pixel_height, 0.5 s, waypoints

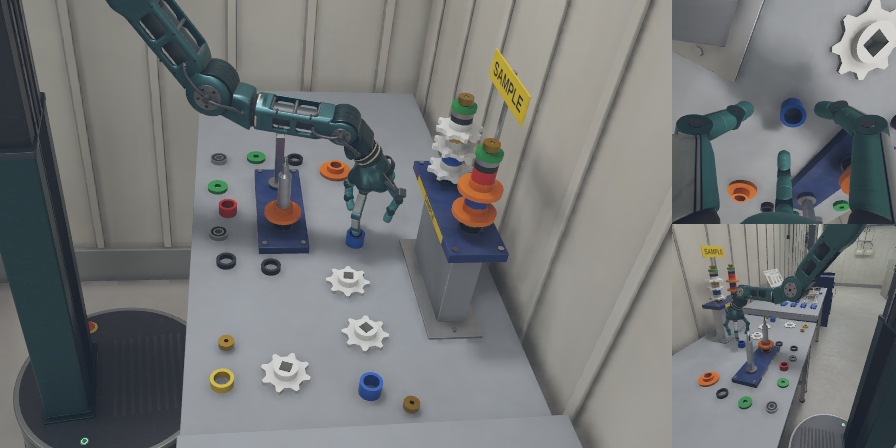R 145 922 1200, 0 100 0, -99 0 -12, 81, tips 0 -49 153, 42 24 153, -42 24 153. Base. Camera 995, 5 62 78, 100 -9 0

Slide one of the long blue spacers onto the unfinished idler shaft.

R362233026500500500481t500509500i492495500m509495500 B500500500
